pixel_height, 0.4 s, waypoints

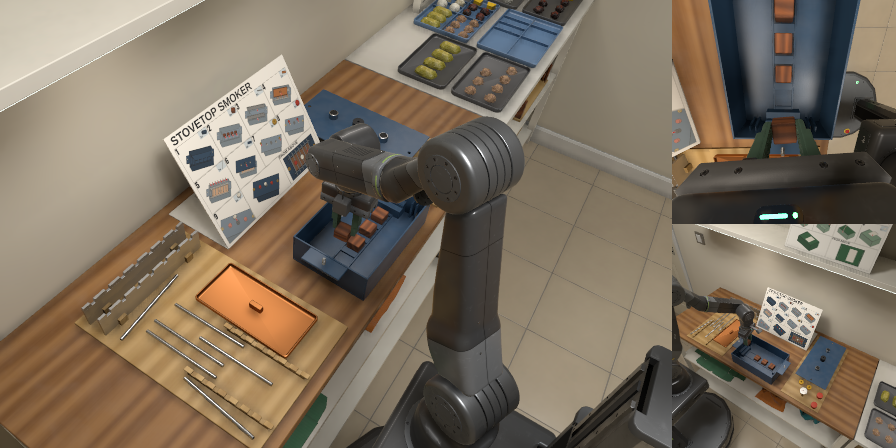R 83 893 779, 0 100 -1, 88 0 -47, 33. Base. Camera 1036, 5 75 66, 100 -7 0

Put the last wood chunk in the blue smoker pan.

R346236085501511500490 B500500500
